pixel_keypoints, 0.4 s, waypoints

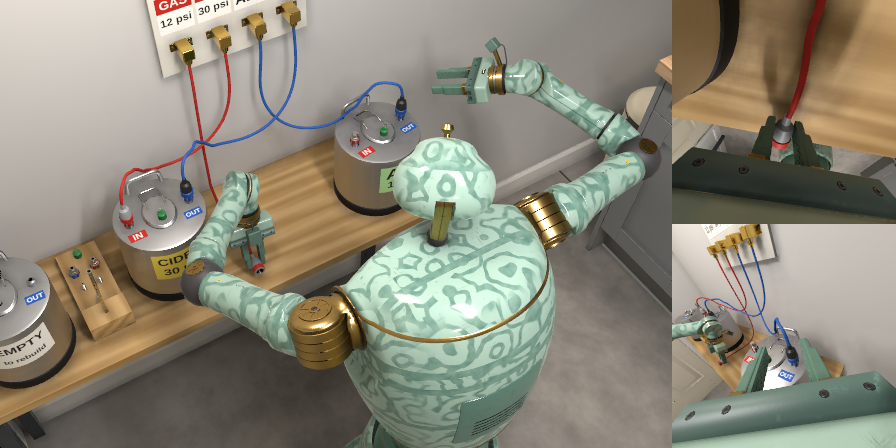R 241 -331 1820, -92 -4 40, 29 -74 60, 44. L -195 89 1887, 9 80 59, 89 -33 31, 24. Base. Camera 1591, 1 -61 -79

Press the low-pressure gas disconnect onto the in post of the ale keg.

R653284500 L431465466444507479436510486 B500500500
